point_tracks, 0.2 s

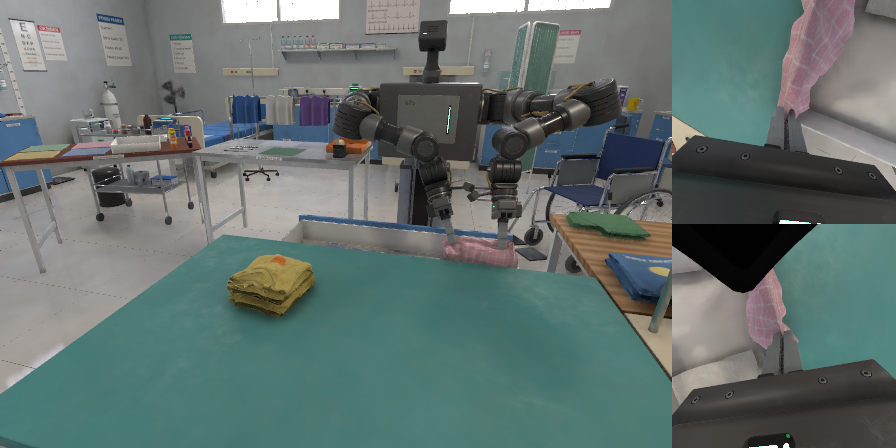R 333 46 1074, 23 96 -13, -32 -5 -95, 3. L 462 58 1041, -4 100 -4, 26 5 96, 3. Base. Camera 1277, 0 -93 -37
0: (440.0, 198.9, 1.090)
1: (451.2, 239.0, 1.085)
2: (451.0, 238.9, 1.064)
10: (502.4, 200.9, 1.045)
11: (500.5, 243.9, 1.052)
12: (501.9, 243.9, 1.030)
base: (0.000, 0.000, 0.000)

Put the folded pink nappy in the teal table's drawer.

0: (440.3, 200.3, 1.106)
1: (450.8, 240.0, 1.100)
2: (450.6, 239.9, 1.081)
10: (501.2, 202.5, 1.061)
11: (499.3, 244.8, 1.068)
12: (500.7, 244.9, 1.045)
